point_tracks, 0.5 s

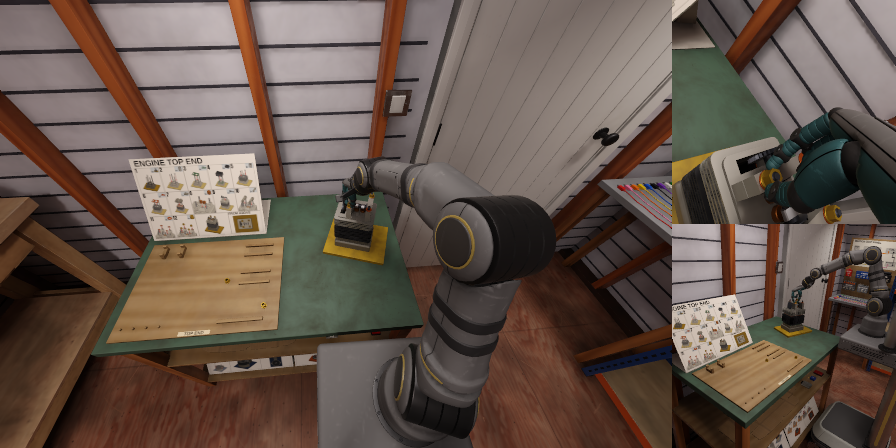R 41 -64 739, 0 65 76, -29 -73 62, 1, tips 7 28 104, 19 47 105, 5 37 59. Base. Camera 746, 0 -65 -76
0: (350.2, 169.8, 0.648)
1: (349.7, 204.4, 0.732)
2: (347.4, 199.6, 0.746)
3: (0.007, 0.028, 0.104)
4: (0.019, 0.047, 0.105)
5: (0.005, 0.037, 0.059)
base: (0.000, 0.000, 0.000)

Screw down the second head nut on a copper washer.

0: (350.2, 169.7, 0.648)
1: (350.1, 205.1, 0.730)
2: (347.0, 198.7, 0.748)
3: (0.013, 0.023, 0.104)
4: (0.014, 0.053, 0.105)
5: (0.005, 0.037, 0.058)
